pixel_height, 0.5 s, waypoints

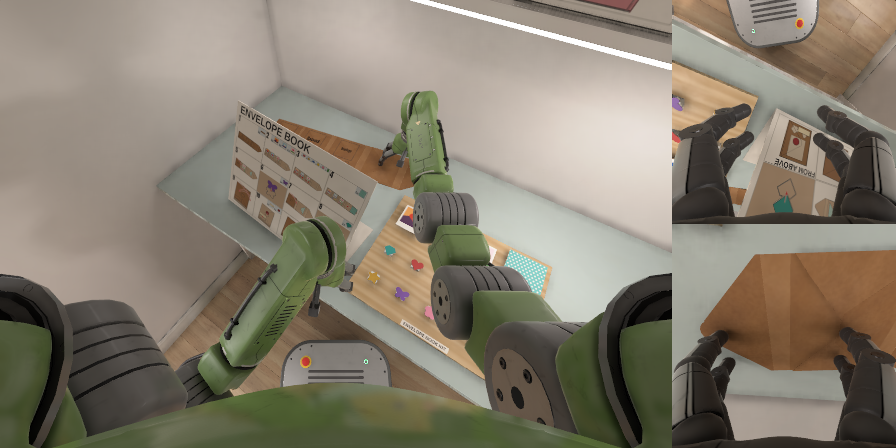R 223 663 607, 8 98 18, -92 0 40, 125, tips 18 -70 147, 18 71 147, -18 70 147, -18 -70 147. L -27 589 195, 2 99 15, -99 0 15, 74, tips 18 45 147, 18 -45 147, -18 -45 147, -18 45 147. Base. Head 0 60. Camera 682, 0 87 50, 100 0 0

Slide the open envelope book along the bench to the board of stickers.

R410167012500499500488t500500500i500499500m500500500r500500500 L323276092500500500501t500500500i500499500m500499500r500501500 B500500500 E500500
